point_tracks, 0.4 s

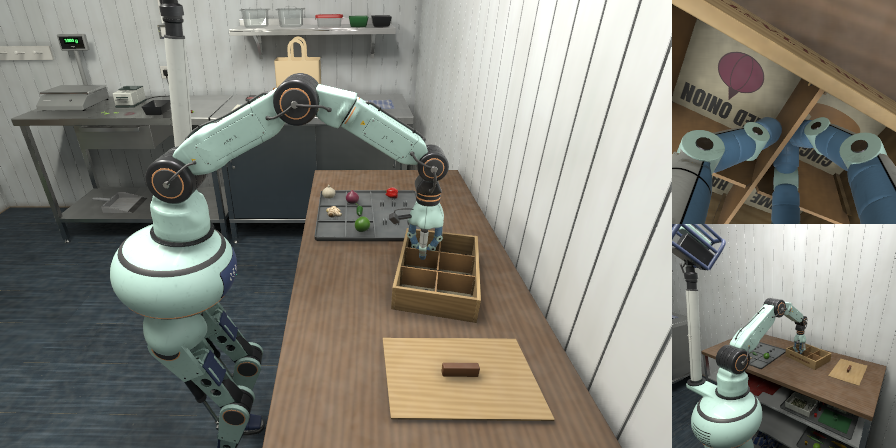R 233 75 1134, 2 88 47, 26 -46 85, 3, tips 0 -11 147, 7 6 146, -6 6 147. Base. Camera 673, -1 -87 -49
0: (426.0, 210.9, 1.078)
1: (421.8, 253.3, 1.125)
2: (422.6, 249.0, 1.144)
3: (0.000, -0.011, 0.147)
4: (0.007, 0.006, 0.146)
5: (-0.006, 0.006, 0.147)
base: (0.000, 0.000, 0.000)

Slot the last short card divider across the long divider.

0: (419.8, 193.0, 1.077)
1: (414.6, 241.0, 1.101)
2: (417.9, 227.6, 1.165)
3: (0.000, -0.037, 0.146)
4: (0.031, 0.018, 0.146)
5: (-0.031, 0.018, 0.146)
